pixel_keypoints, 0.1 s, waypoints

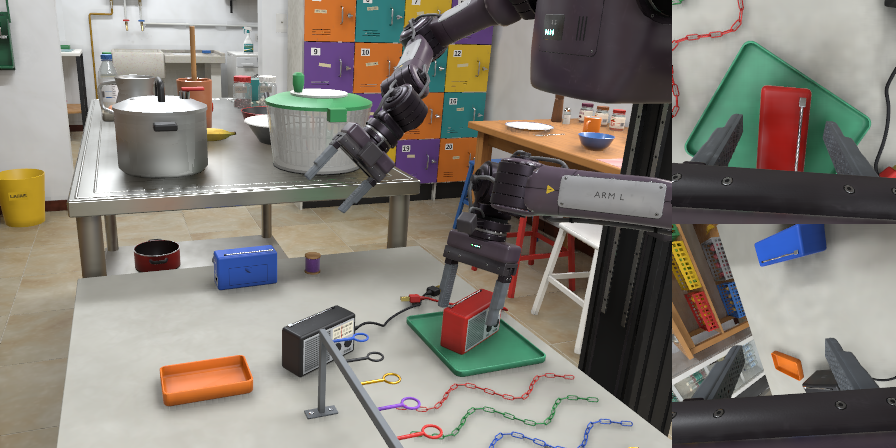R -14 -62 1131, -68 73 -6, 67 66 34, 80. L 216 139 1011, -21 97 13, -73 -24 64, 80. Base. Camera 515, 3 -95 -32

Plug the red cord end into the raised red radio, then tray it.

R535377499473420501510474500 L654478492609572491662600492 B500500500
